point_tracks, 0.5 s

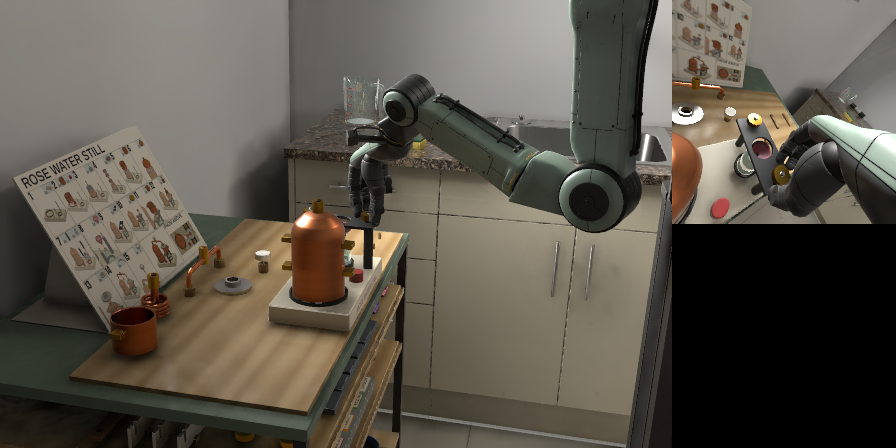R 62 -22 1528, 0 95 33, -34 -31 89, 34, tips 20 29 149, 31 83 150, 8 83 150, -13 48 79. Base. Camera 1504, 1 -94 -33
0: (368.8, 148.5, 1.489)
1: (373.5, 215.6, 1.504)
2: (362.7, 207.0, 1.552)
3: (0.020, 0.029, 0.149)
4: (0.031, 0.083, 0.150)
5: (0.008, 0.083, 0.150)
6: (-0.013, 0.048, 0.079)
base: (0.000, 0.000, 0.000)

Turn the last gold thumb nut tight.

0: (369.2, 148.7, 1.488)
1: (379.8, 214.2, 1.513)
2: (355.9, 208.4, 1.543)
3: (0.020, 0.030, 0.149)
4: (0.031, 0.082, 0.150)
6: (-0.013, 0.048, 0.080)
